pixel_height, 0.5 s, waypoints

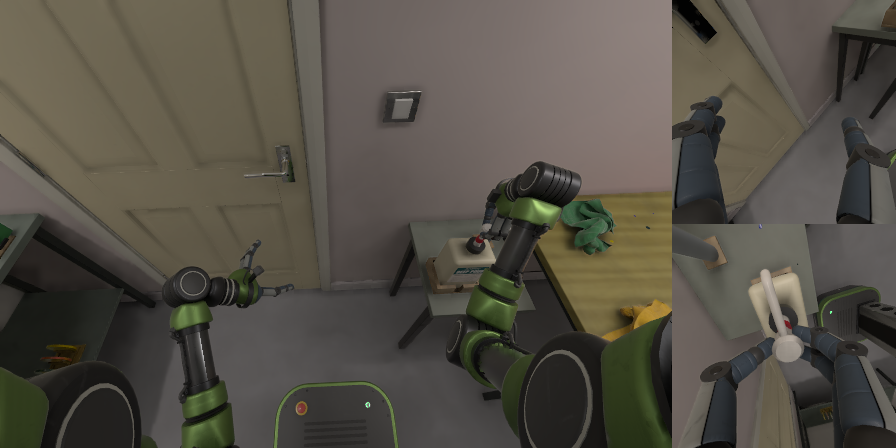R 407 623 422, -4 100 -7, -15 -8 -99, 15, tips 0 -15 143, 12 17 146, -12 18 146. L -176 696 345, 38 54 75, 64 43 -64, 126, tips 0 75 145, 12 -74 147, -12 -74 147. Base. Camera 929, 0 82 57, 100 0 0

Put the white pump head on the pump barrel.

R485229299500500500486t500525488i500475488m500475488 L271266233 B500500500
